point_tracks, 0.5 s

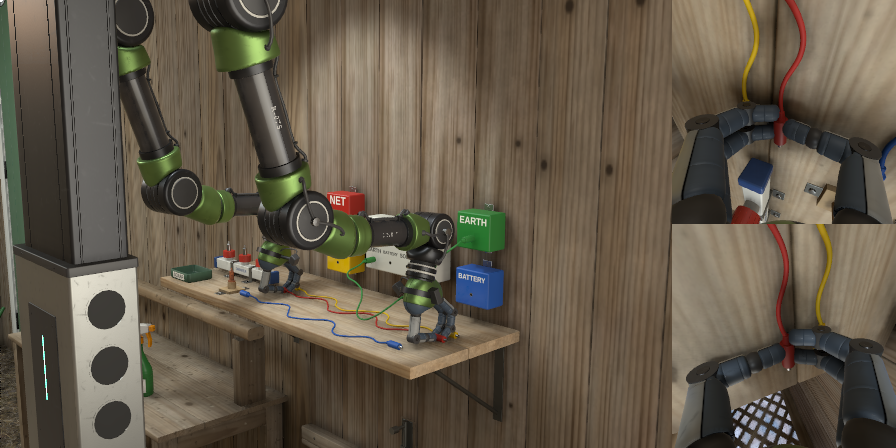R 207 243 1573, 30 89 33, 71 -45 55, 4, tips 0 -7 122, 12 12 129, -12 15 130. L -133 180 1960, 19 90 39, -72 40 -57, 3, tips 0 7 122, 12 -12 129, -12 -14 131. Base. Camera 499, -1 -99 -17
0: (420.2, 290.9, 1.533)
1: (432.1, 344.2, 1.567)
2: (439.4, 338.2, 1.580)
3: (0.000, -0.007, 0.122)
4: (0.012, 0.012, 0.129)
5: (-0.012, 0.015, 0.130)
10: (272.6, 251.6, 1.914)
11: (279.6, 295.2, 1.954)
12: (286.5, 291.0, 1.967)
13: (0.000, 0.007, 0.122)
14: (0.012, -0.012, 0.129)
15: (-0.012, -0.014, 0.131)
base: (0.000, 0.000, 0.000)

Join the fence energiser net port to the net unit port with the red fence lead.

0: (406.8, 270.3, 1.484)
1: (419.4, 321.0, 1.535)
2: (423.3, 314.6, 1.548)
3: (0.000, 0.006, 0.115)
4: (0.012, -0.005, 0.120)
5: (-0.012, -0.003, 0.120)
10: (265.7, 229.3, 1.898)
11: (282.3, 270.8, 1.941)
12: (288.8, 266.6, 1.947)
13: (0.000, -0.007, 0.114)
14: (0.012, 0.005, 0.119)
15: (-0.012, 0.005, 0.120)
